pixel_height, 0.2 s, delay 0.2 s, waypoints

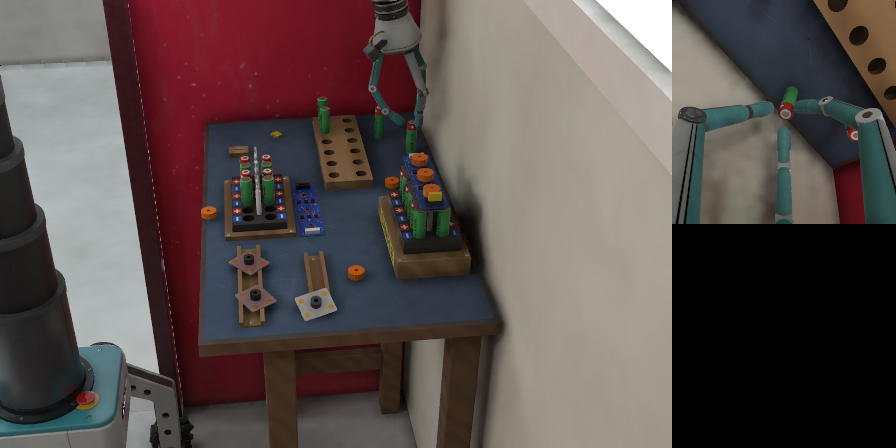R 135 729 1477, 21 98 3, -43 6 90, 27, tips 0 -20 199, 17 10 200, -17 10 199. Camera 804, 0 55 84, 100 1 0

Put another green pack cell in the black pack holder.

R411122063499500500499t500500501i500500500m500500500
